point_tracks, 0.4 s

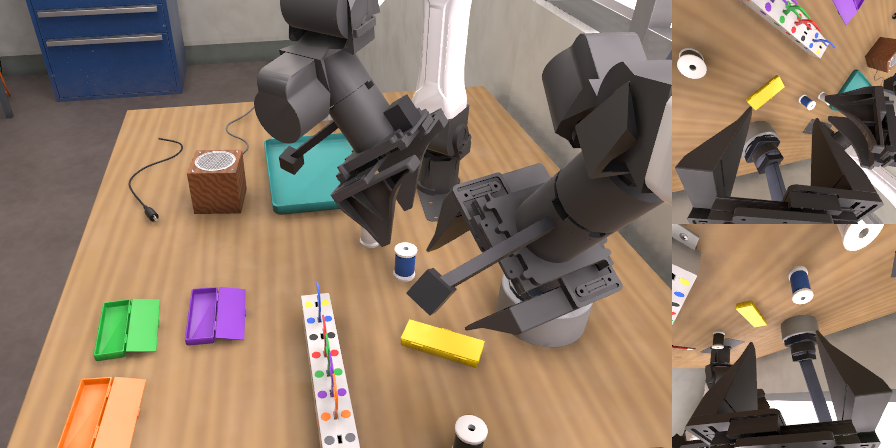R 65 -6 666, 57 79 24, 41 -52 75, 75. L 107 53 519, -22 41 88, -39 -87 31, 75. Camera 1285, -1 -82 -58
0: (331.5, 130.9, 0.638)
1: (376.9, 240.1, 0.631)
2: (404.9, 197.1, 0.701)
10: (523.9, 227.5, 0.413)
11: (431.6, 235.4, 0.533)
12: (479.6, 331.8, 0.504)

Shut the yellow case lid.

done
